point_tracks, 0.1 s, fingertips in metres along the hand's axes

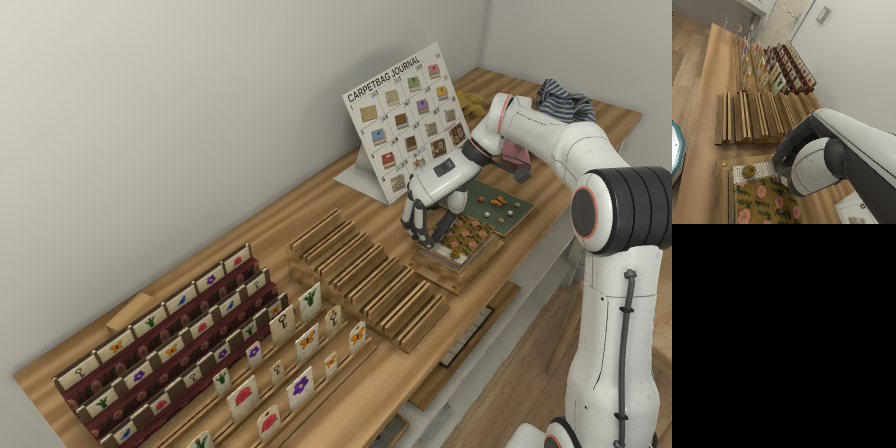R 208 28 1119, 2 77 64, -98 14 -13, 1, tips 18 56 175, 34 76 177, 8 82 178, -14 58 83, -30 58 75. Base. Camera 1634, -3 -76 -65
0: (437.1, 190.9, 1.042)
1: (436.1, 235.2, 1.120)
2: (426.8, 236.6, 1.117)
3 thumb: (0.018, 0.056, 0.175)
4 index: (0.034, 0.076, 0.177)
5 middle: (0.008, 0.082, 0.178)
6 ring: (-0.014, 0.058, 0.083)
7 little: (-0.030, 0.058, 0.075)
base: (0.000, 0.000, 0.000)

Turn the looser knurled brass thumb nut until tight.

0: (436.9, 191.0, 1.041)
1: (436.1, 235.2, 1.120)
2: (426.9, 236.6, 1.117)
3 thumb: (0.018, 0.055, 0.175)
4 index: (0.034, 0.076, 0.176)
5 middle: (0.006, 0.082, 0.178)
6 ring: (-0.014, 0.057, 0.086)
7 little: (-0.029, 0.058, 0.077)
